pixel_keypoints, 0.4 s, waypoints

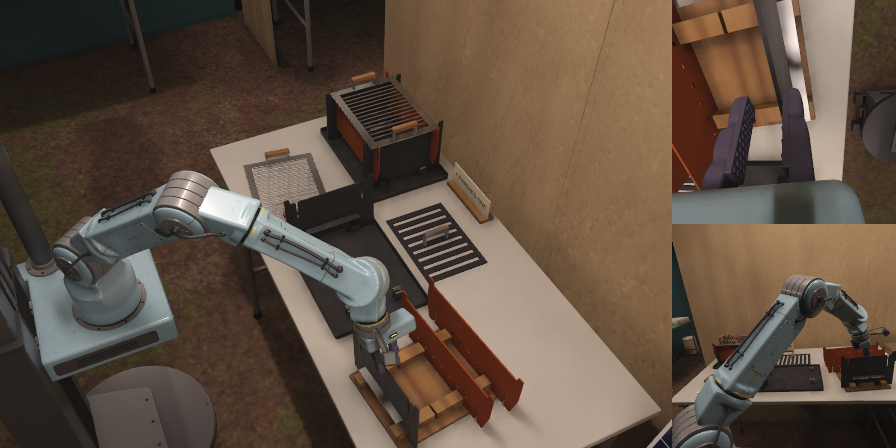R 88 265 1326, 22 85 47, -87 39 -31, 23. Base. Camera 1300, -2 -70 -72

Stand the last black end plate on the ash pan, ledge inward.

R534641508556707508537724508 B500500500
